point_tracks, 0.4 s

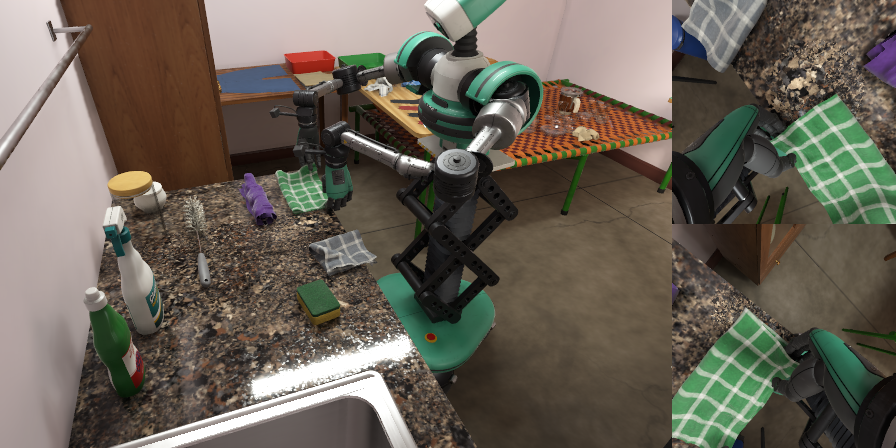R -88 -181 1408, 23 97 -9, -25 15 96, 25, tips 15 26 124, 21 67 125, 4 67 125, -12 67 122, -28 68 109. L -27 -80 1268, -21 26 94, -25 -95 20, 26, tips 15 -26 124, 21 -67 125, 4 -67 125, -13 -67 122, -28 -69 109. Base. Camera 826, -1 -82 -57
0: (299.7, 132.8, 1.419)
1: (309.3, 165.6, 1.386)
2: (306.7, 169.5, 1.430)
3: (0.015, 0.026, 0.124)
4: (0.021, 0.067, 0.125)
5: (0.004, 0.067, 0.125)
6: (-0.012, 0.067, 0.122)
7: (-0.028, 0.068, 0.109)
10: (334.3, 181.6, 1.154)
11: (324.0, 188.5, 1.272)
12: (327.9, 203.0, 1.263)
13: (0.015, -0.026, 0.124)
14: (0.021, -0.067, 0.125)
15: (0.004, -0.067, 0.125)
16: (-0.013, -0.067, 0.122)
17: (-0.028, -0.069, 0.109)
base: (0.000, 0.000, 0.000)

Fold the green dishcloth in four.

0: (298.8, 131.0, 1.430)
1: (308.2, 163.6, 1.397)
2: (305.7, 167.4, 1.440)
3: (0.015, 0.027, 0.124)
7: (-0.027, 0.068, 0.109)
10: (337.2, 183.5, 1.143)
11: (326.1, 190.3, 1.261)
12: (329.9, 204.5, 1.252)
17: (-0.028, -0.069, 0.110)
